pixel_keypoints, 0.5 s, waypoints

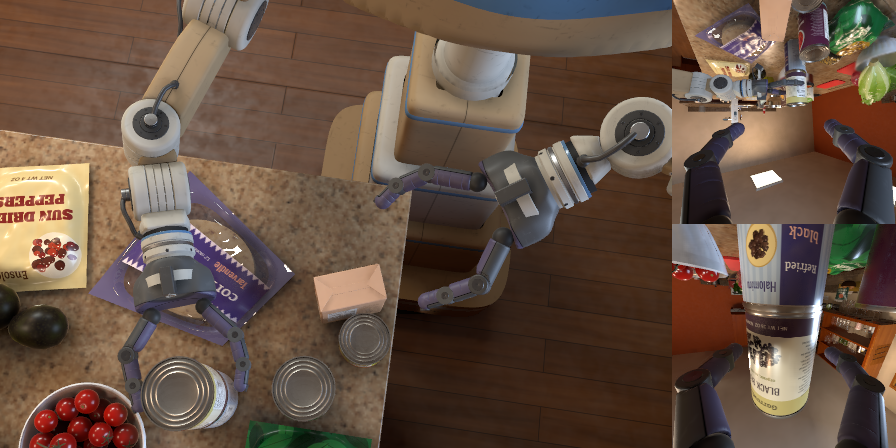R -163 184 815, 20 95 -25, 98 -19 6, 97, tips 0 -57 146, 0 57 147. L 74 24 735, -85 43 32, 36 90 -24, 94, tips 0 56 146, 0 -55 147. Camera 1000, 1 -26 -97

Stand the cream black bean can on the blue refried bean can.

R335567497301737497400707497t500500500i500500500 L682456500594609501552461499t500501500i500500500
